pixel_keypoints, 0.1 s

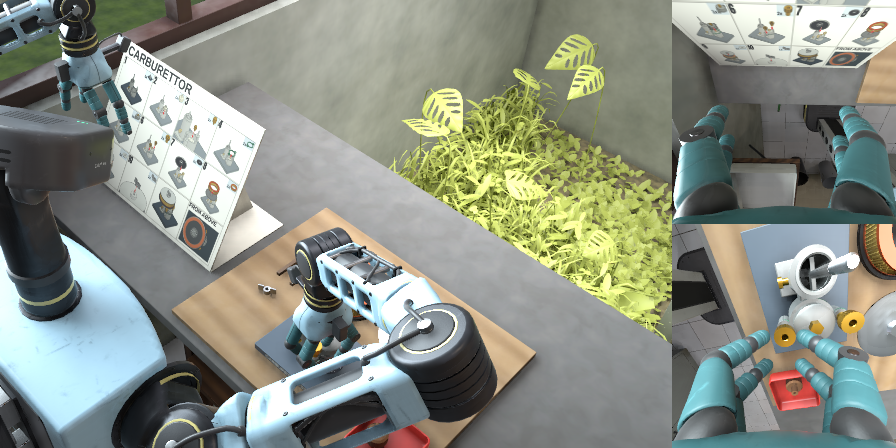R -23 204 1162, -4 72 69, 83 -36 43, 27, tips 18 -22 131, 19 21 131, -19 21 131, -19 -21 131. L -426 -192 1306, -4 72 69, 73 49 -48, 112, tips 19 66 131, 19 -66 131, -19 -66 131, -19 66 131. Base. Camera 1054, 4 -72 -69

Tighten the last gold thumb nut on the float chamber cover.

R492611507485698504494672509t500506500i500496501m500495500r500505500 L248248500282361500240314500 B500500500
